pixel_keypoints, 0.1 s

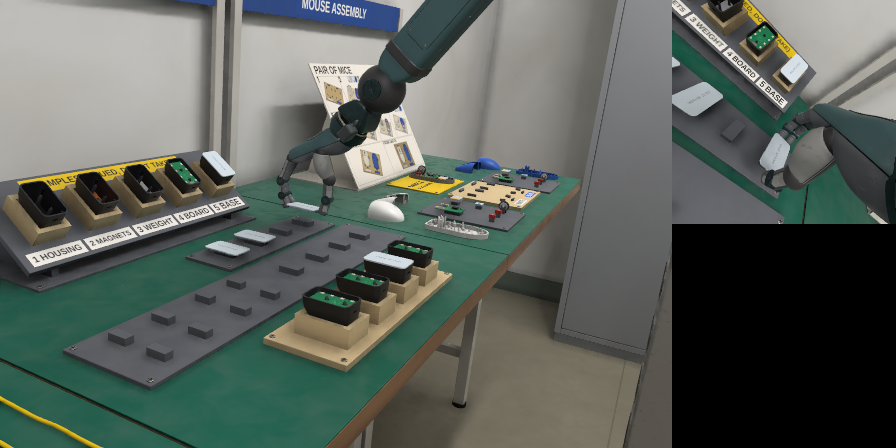R -52 -36 1079, -9 95 28, -86 -22 46, 54, tips 15 12 124, 24 81 125, 7 81 125. Base. Camera 310, 8 -96 -28

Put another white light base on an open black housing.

R493349477502459480472449475t501507500i500497500m500497499 B500500500
